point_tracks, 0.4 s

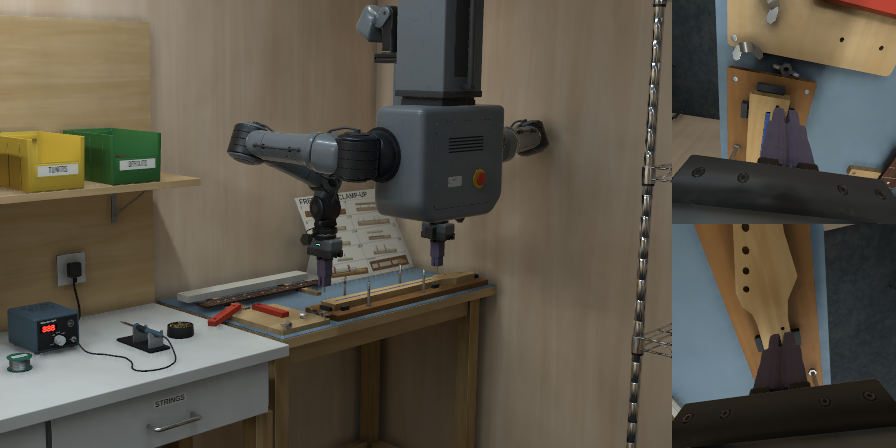R 311 117 3001, -1 99 16, 70 12 -70, 4. L -32 160 2710, -1 99 16, -70 -12 70, 4. Base. Camera 1588, 1 -99 -16
0: (437.1, 222.4, 2.982)
1: (433.2, 260.3, 3.009)
2: (439.2, 261.5, 2.993)
10: (323.9, 238.1, 2.691)
11: (320.6, 279.9, 2.719)
12: (326.5, 281.3, 2.702)
base: (0.000, 0.000, 0.000)

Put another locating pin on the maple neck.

0: (437.0, 222.4, 2.982)
1: (433.5, 260.4, 3.008)
2: (438.6, 261.4, 2.994)
10: (327.3, 237.9, 2.689)
11: (324.5, 279.8, 2.716)
12: (329.5, 281.0, 2.702)
